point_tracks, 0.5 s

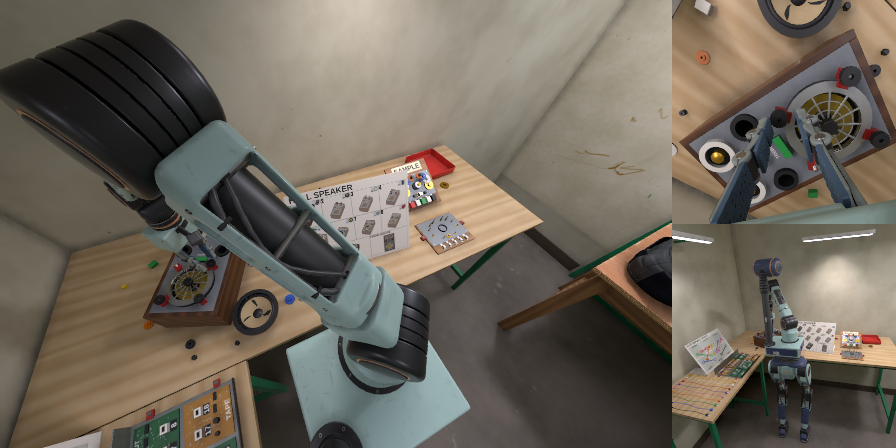R -381 102 647, -1 61 79, -26 76 -59, 33. Base. Head -24 52. Camera 1549, 0 -61 -79
0: (180.8, 234.6, 0.553)
1: (208.5, 250.7, 0.663)
2: (197.3, 266.3, 0.632)
base: (0.000, 0.000, 0.000)
head: (-0.420, 0.909)

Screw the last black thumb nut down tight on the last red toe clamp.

0: (145.4, 271.8, 0.480)
1: (174.3, 284.3, 0.589)
2: (178.4, 301.0, 0.562)
head: (-0.419, 0.908)
